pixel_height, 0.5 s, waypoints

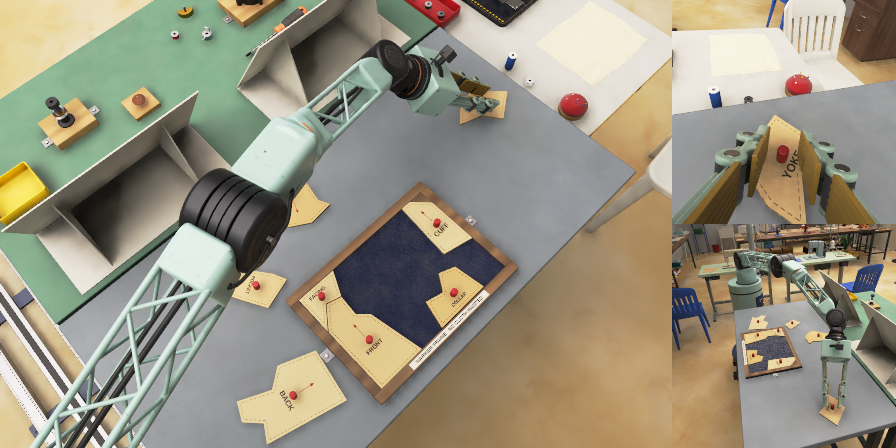R 311 1080 814, 75 61 26, 32 0 -95, 36. Base. Camera 1121, -3 91 42, 100 3 0

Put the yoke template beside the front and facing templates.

R482097037500500500464 B500500500
